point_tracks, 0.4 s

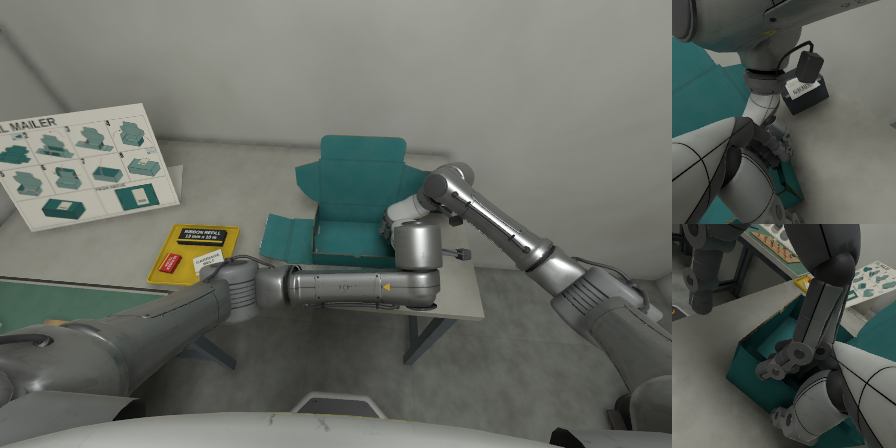R 174 42 815, 7 60 79, -100 6 4, 5, tips 17 41 133, 25 62 134, 7 62 134, -11 60 130. L 177 75 708, 10 62 78, -3 78 -62, 67, tips 12 -10 134, 25 -91 135, 7 -95 135, -11 -93 131. Base. Head 3 53. Camera 709, 0 -60 -80
0: (401.4, 210.8, 0.720)
1: (401.1, 237.7, 0.814)
2: (392.4, 238.3, 0.815)
3: (0.017, 0.041, 0.133)
4: (0.025, 0.062, 0.134)
5: (0.007, 0.062, 0.134)
6: (-0.011, 0.060, 0.130)
10: (412.5, 223.4, 0.615)
11: (409.7, 269.4, 0.681)
12: (405.3, 239.2, 0.735)
13: (0.012, -0.010, 0.134)
14: (0.025, -0.091, 0.135)
15: (0.007, -0.095, 0.135)
16: (-0.011, -0.093, 0.131)
base: (0.000, 0.000, 0.000)
head: (0.058, 0.931)

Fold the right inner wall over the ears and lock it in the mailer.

0: (401.1, 211.2, 0.719)
1: (400.0, 237.7, 0.814)
2: (392.7, 238.1, 0.815)
3: (0.011, 0.049, 0.130)
4: (0.024, 0.060, 0.133)
5: (0.007, 0.061, 0.133)
6: (-0.011, 0.059, 0.130)
10: (410.1, 227.2, 0.634)
11: (408.0, 273.4, 0.695)
12: (403.7, 243.4, 0.753)
14: (0.025, -0.092, 0.135)
15: (0.008, -0.100, 0.137)
head: (0.060, 0.931)
